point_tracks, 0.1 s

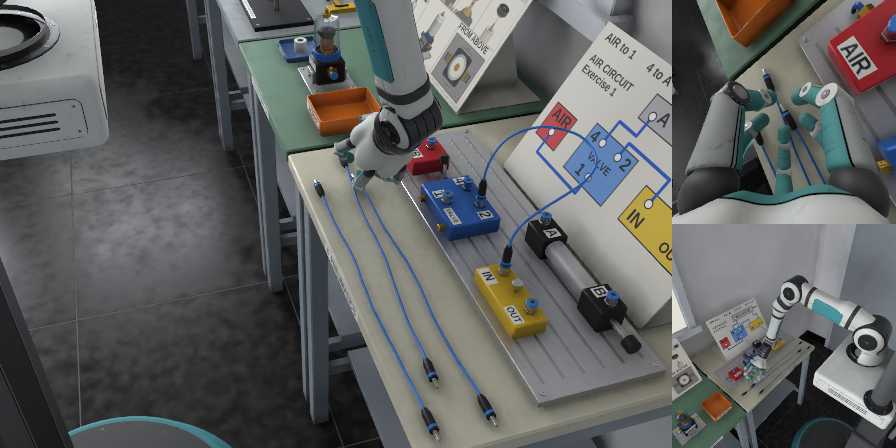R 53 -112 1258, -21 14 97, 21 97 -10, 40, tips 0 -27 146, 26 -9 146, 17 23 147, -17 23 147, -27 -8 146. Base. Camera 771, 0 -77 -64
0: (384.4, 140.9, 1.142)
1: (362.0, 141.8, 1.261)
2: (369.3, 175.3, 1.255)
3: (0.000, -0.027, 0.146)
4: (0.026, -0.009, 0.146)
5: (0.017, 0.023, 0.147)
6: (-0.017, 0.023, 0.147)
7: (-0.027, -0.008, 0.146)
base: (0.000, 0.000, 0.000)

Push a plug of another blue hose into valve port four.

0: (378.0, 148.5, 1.153)
1: (356.3, 148.8, 1.272)
2: (363.6, 181.8, 1.266)
3: (0.000, -0.028, 0.146)
4: (0.027, -0.008, 0.146)
6: (-0.017, 0.023, 0.146)
7: (-0.026, -0.008, 0.146)
